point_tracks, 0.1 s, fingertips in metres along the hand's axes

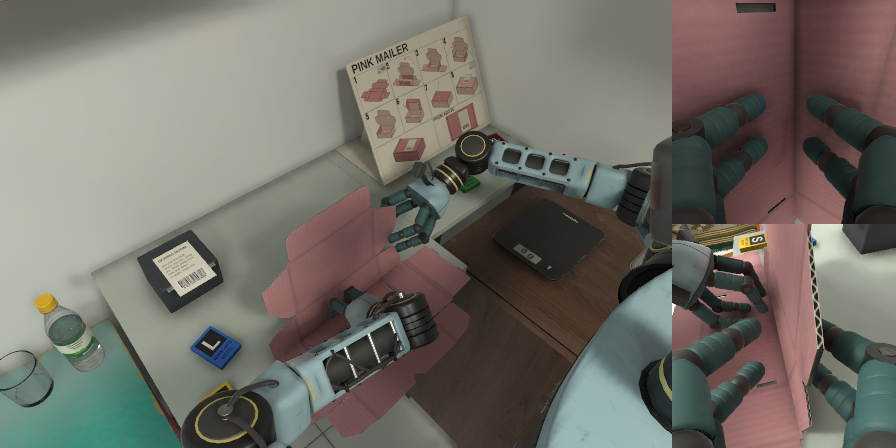R 104 19 906, -72 70 0, -52 -53 67, 29, tips 19 -23 131, 19 22 131, -19 23 131, -19 -23 131. L 19 178 883, -40 17 90, -49 -87 -5, 28, tips 19 23 131, 19 -20 131, -19 -21 131, -19 23 131. Base. Camera 1639, -1 -69 -72
0: (434.6, 189.1, 0.906)
1: (397.4, 240.0, 0.889)
2: (382.1, 226.0, 0.922)
3 thumb: (0.019, -0.023, 0.131)
4 index: (0.019, 0.022, 0.131)
5 middle: (-0.019, 0.023, 0.131)
6 ring: (-0.019, -0.023, 0.131)
10: (376.1, 319.3, 0.775)
11: (339.1, 307.7, 0.881)
12: (351.6, 329.7, 0.884)
13 thumb: (0.019, 0.023, 0.131)
14 index: (0.019, -0.020, 0.131)
15 middle: (-0.019, -0.021, 0.131)
16 ring: (-0.019, 0.023, 0.131)
base: (0.000, 0.000, 0.000)

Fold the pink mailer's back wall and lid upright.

0: (436.4, 190.4, 0.904)
1: (399.2, 241.4, 0.888)
2: (384.3, 228.0, 0.916)
4 index: (0.019, 0.018, 0.130)
5 middle: (-0.019, 0.021, 0.131)
6 ring: (-0.019, -0.023, 0.132)
10: (375.8, 320.6, 0.778)
11: (337.5, 306.5, 0.885)
12: (352.7, 333.2, 0.888)
14 index: (0.019, -0.031, 0.133)
15 middle: (-0.019, -0.032, 0.133)
16 ring: (-0.019, 0.024, 0.131)
